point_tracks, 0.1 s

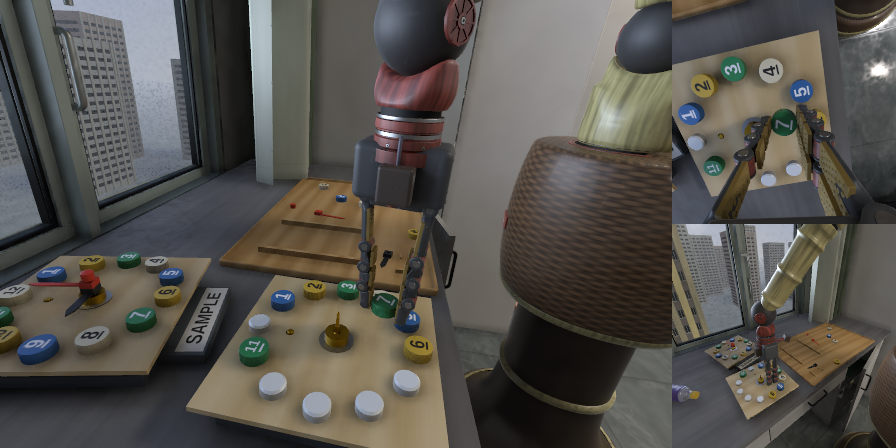R 59 84 398, -5 92 40, 94 18 -30, 31. Base. Camera 334, 5 -92 -39
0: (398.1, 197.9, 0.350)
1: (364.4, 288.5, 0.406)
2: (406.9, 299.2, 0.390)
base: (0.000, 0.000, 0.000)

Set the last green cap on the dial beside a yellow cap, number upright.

0: (417.3, 216.2, 0.311)
1: (378.2, 317.3, 0.362)
2: (424.1, 323.9, 0.355)
